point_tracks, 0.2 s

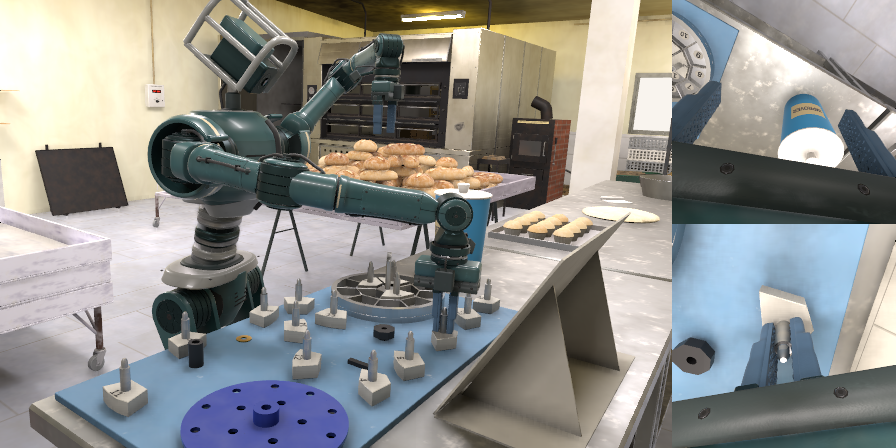R 195 183 1012, -3 98 21, 94 10 -34, 13. L 128 -251 1474, -3 98 21, 36 -18 91, 110. Base. Camera 436, 3 -98 -21
0: (447.7, 260.2, 0.986)
1: (433.6, 322.4, 1.017)
2: (451.9, 325.4, 1.006)
10: (385.6, 81.0, 1.449)
11: (390.1, 127.2, 1.534)
12: (376.0, 128.6, 1.415)
base: (0.000, 0.000, 0.000)

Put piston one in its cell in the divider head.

0: (448.1, 255.3, 0.984)
1: (437.5, 318.3, 1.013)
2: (448.7, 320.2, 1.006)
10: (385.7, 81.0, 1.449)
11: (390.1, 127.2, 1.533)
12: (376.1, 128.6, 1.415)
